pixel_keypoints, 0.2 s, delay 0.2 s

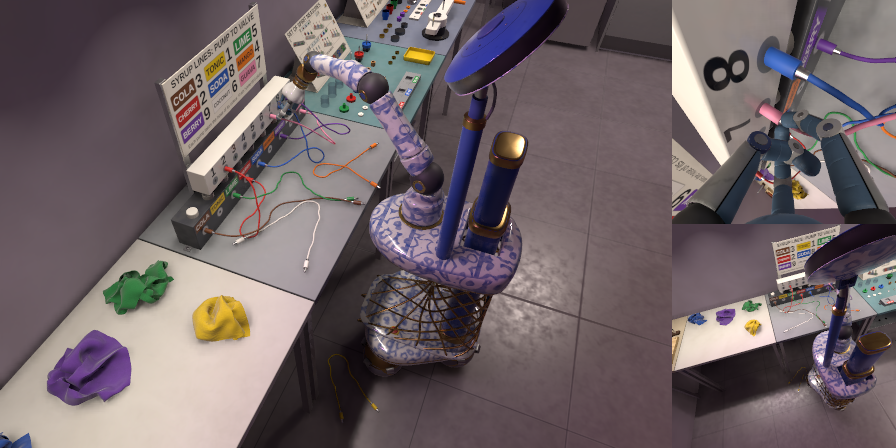R -216 -415 1893, -54 65 53, 71 70 -12, 14, tips 0 28 102, 9 0 144, -8 2 144. Base. Camera 2169, -1 -67 -74

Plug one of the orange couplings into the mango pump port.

R459301500439331500448344499t500500499i509508501m490507501 B500500500
